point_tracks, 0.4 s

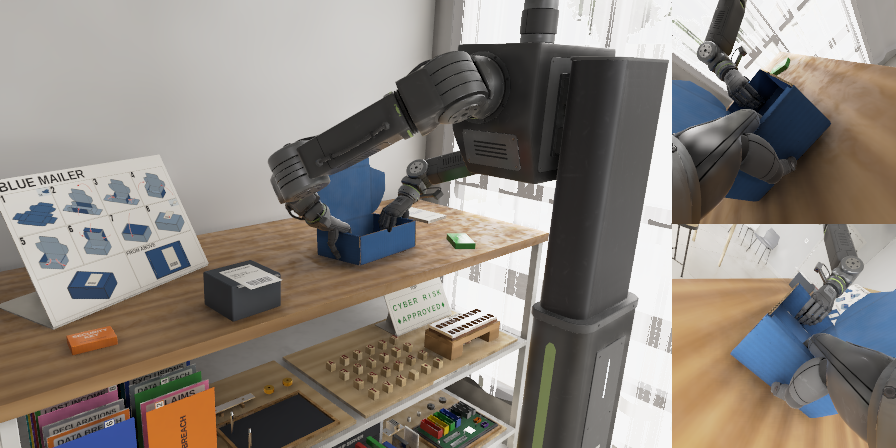R 169 35 1581, -10 98 19, -71 6 -70, 7, tips 13 30 103, 16 49 104, 3 50 103, -10 51 101, -23 53 91. L 12 77 1424, 7 93 35, -76 28 -58, 7, tips 14 -31 103, 17 -51 105, 3 -50 105, -10 -49 102, -23 -51 91. Base. Camera 487, 2 -96 -27
0: (399.5, 193.9, 1.558)
1: (397.3, 235.0, 1.590)
2: (391.2, 235.8, 1.571)
3: (0.013, 0.030, 0.103)
4: (0.016, 0.049, 0.104)
5: (0.003, 0.050, 0.103)
6: (-0.010, 0.051, 0.101)
7: (-0.023, 0.053, 0.091)
10: (336.3, 209.1, 1.381)
11: (335.5, 254.7, 1.416)
12: (343.6, 251.5, 1.432)
13: (0.014, -0.031, 0.103)
14: (0.017, -0.051, 0.105)
15: (0.003, -0.050, 0.105)
16: (-0.010, -0.049, 0.102)
17: (-0.023, -0.051, 0.091)
base: (0.000, 0.000, 0.000)

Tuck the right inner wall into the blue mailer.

0: (398.7, 182.1, 1.545)
1: (398.4, 223.3, 1.583)
2: (390.2, 224.4, 1.560)
3: (0.013, 0.023, 0.103)
4: (0.015, 0.056, 0.105)
5: (0.003, 0.056, 0.104)
6: (-0.010, 0.058, 0.101)
7: (-0.023, 0.061, 0.092)
10: (338.5, 195.3, 1.375)
11: (335.3, 242.3, 1.403)
12: (344.5, 238.5, 1.426)
13: (0.013, -0.025, 0.103)
14: (0.017, -0.058, 0.105)
15: (0.003, -0.057, 0.105)
16: (-0.010, -0.057, 0.102)
17: (-0.023, -0.058, 0.091)
